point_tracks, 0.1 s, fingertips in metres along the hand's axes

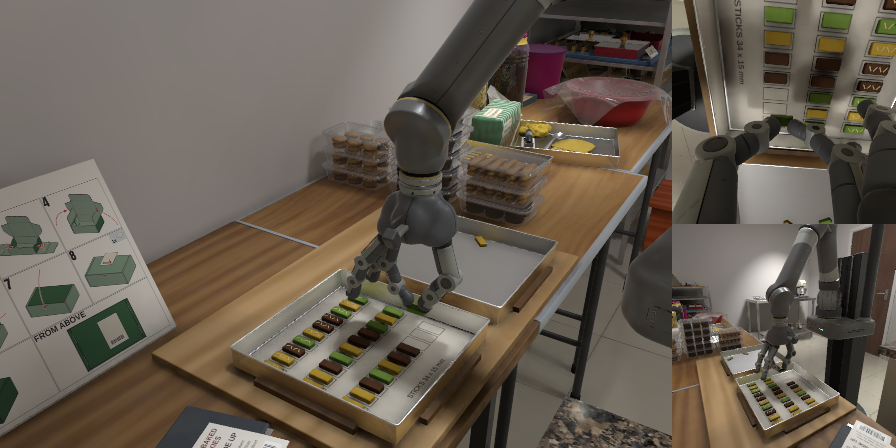R 123 110 987, 2 90 43, -83 -22 51, 8, tips 0 -17 175, 30 94 176, 0 14 177, -30 95 177. Camera 608, -1 -90 -43
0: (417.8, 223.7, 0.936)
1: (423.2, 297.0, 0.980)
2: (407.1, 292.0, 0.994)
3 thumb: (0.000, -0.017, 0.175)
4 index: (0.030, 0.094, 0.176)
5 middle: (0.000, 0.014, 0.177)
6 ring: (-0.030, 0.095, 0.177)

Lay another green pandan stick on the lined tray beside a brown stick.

0: (417.0, 246.7, 0.925)
1: (420.6, 319.5, 0.970)
2: (408.9, 315.5, 0.980)
3 thumb: (0.000, -0.013, 0.174)
4 index: (0.030, 0.095, 0.176)
5 middle: (0.000, 0.009, 0.175)
6 ring: (-0.030, 0.094, 0.177)
